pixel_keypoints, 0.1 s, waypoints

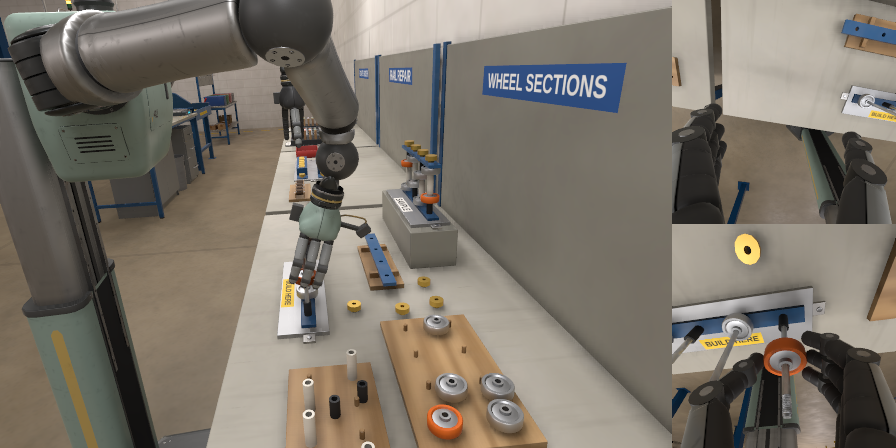R -58 94 827, -26 91 33, 1 35 -94, 44, tips 0 -30 145, 23 28 146, 0 31 147, -23 27 147. L -117 -252 1232, 5 94 35, 18 34 -93, 126, tips 0 76 145, 23 -74 147, 0 -74 147, -23 -74 147. Base. Camera 488, -5 -94 -35

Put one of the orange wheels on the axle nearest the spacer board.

R501518529471583507472600526t500504499i500500500m500496500r500500500 L456307500462376500457365500 B500500501
